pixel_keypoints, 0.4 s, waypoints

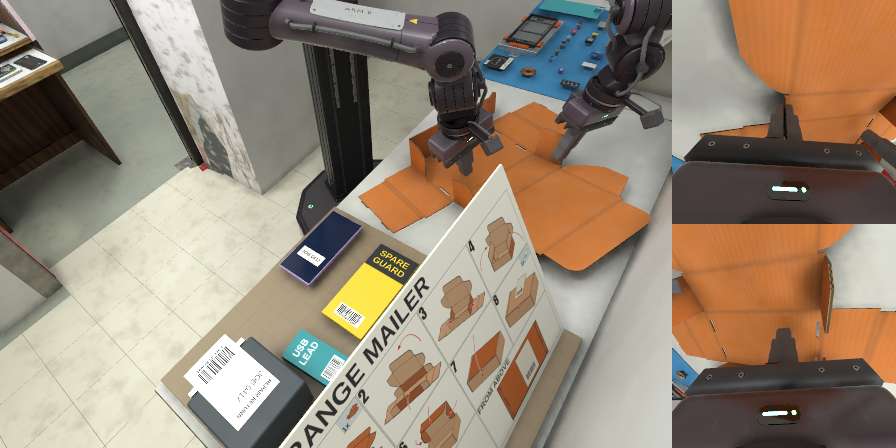R 257 -111 812, 34 49 80, -79 61 -4, 0. L 449 -143 817, -13 61 78, -88 29 -38, 2. Base. Camera 627, -11 -63 -77

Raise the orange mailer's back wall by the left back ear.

R604328438619387445611397447 L719286532712378499718373494 B500500500
